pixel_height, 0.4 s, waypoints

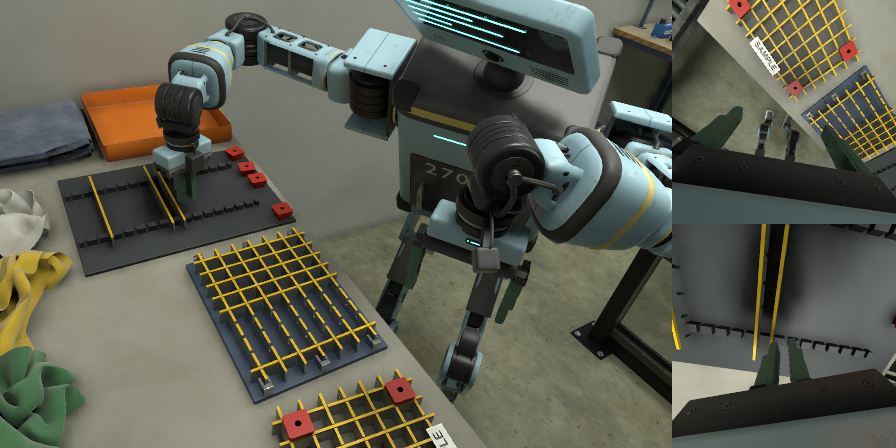R -252 660 916, -1 100 0, 60 1 80, 13. L 207 473 483, 0 100 0, -91 0 42, 110. Base. Camera 730, 6 61 79, 99 -10 0

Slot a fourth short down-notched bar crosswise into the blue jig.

R163174066500545500500 L455294257 B500500500
